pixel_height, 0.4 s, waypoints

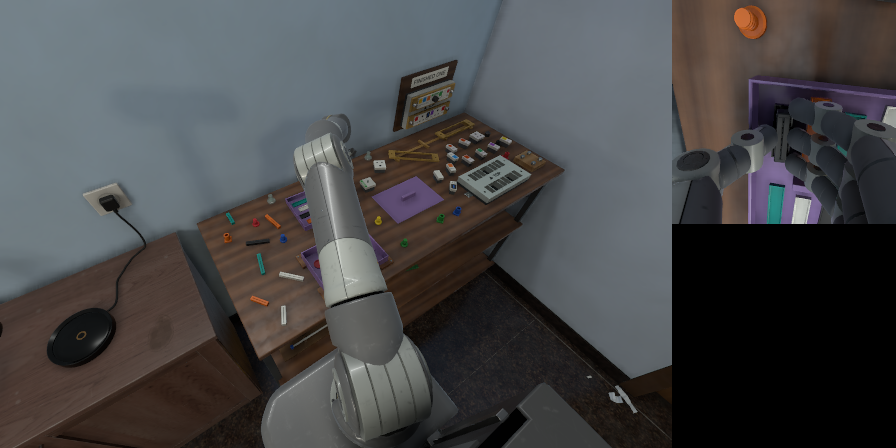R -23 810 873, -8 99 12, 54 14 -83, 8, tips 0 -18 175, 30 13 178, 0 13 178, -30 13 178. Base. Camera 843, 0 76 64, 100 0 0

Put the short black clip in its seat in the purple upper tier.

R329186034500500500502t500498500i500502500m500502500r500502500 B500500500
